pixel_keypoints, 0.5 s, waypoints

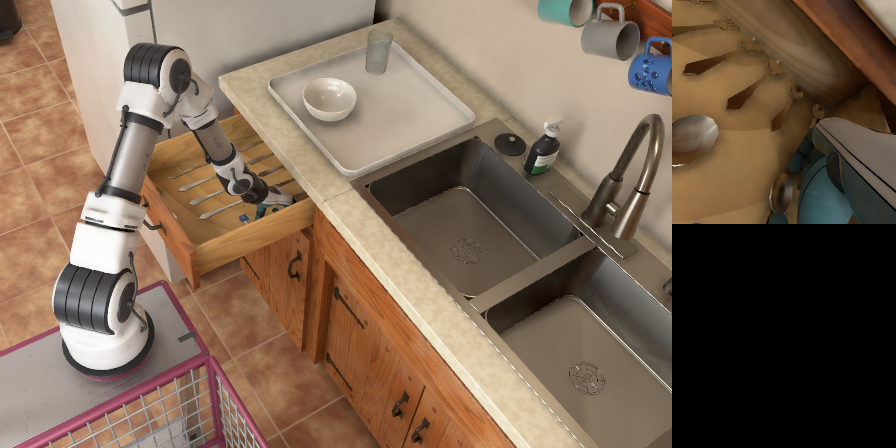R -160 -9 1828, -4 73 68, 82 -36 44, 29, tips 16 16 107, 16 77 107, 6 43 74, -10 40 66. Camera 2121, 7 -64 -76

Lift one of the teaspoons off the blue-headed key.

R438442502431498503445490501t500502499i500495500m500500500r500500500
